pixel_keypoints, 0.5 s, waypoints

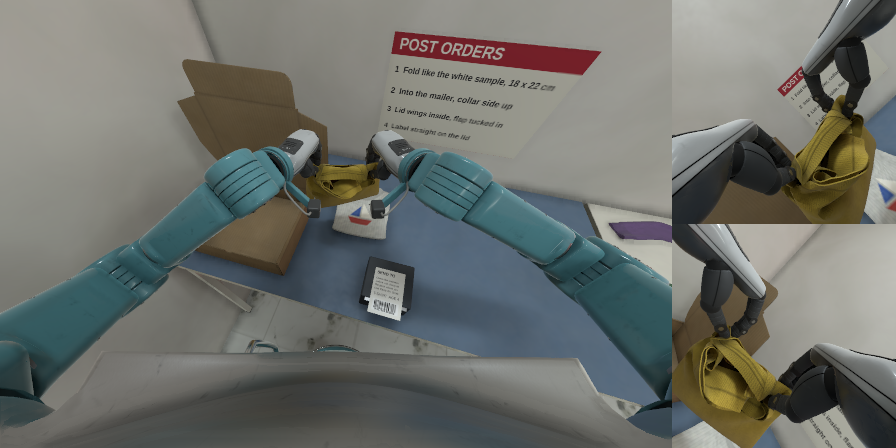R 81 -121 482, -13 12 98, -24 -97 9, 4, tips 17 37 124, 20 57 126, 4 56 125. L -46 -123 483, 15 12 98, -28 96 -8, 0, tips 17 -44 123, 17 -59 124, 4 -56 126. Base. Camera 619, 0 -56 -83

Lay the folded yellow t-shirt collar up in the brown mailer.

R559375498538421499536409498t503534482i499473487m501488494 L461373498477420499480408499t502471484i502519492m500513493 B517590543
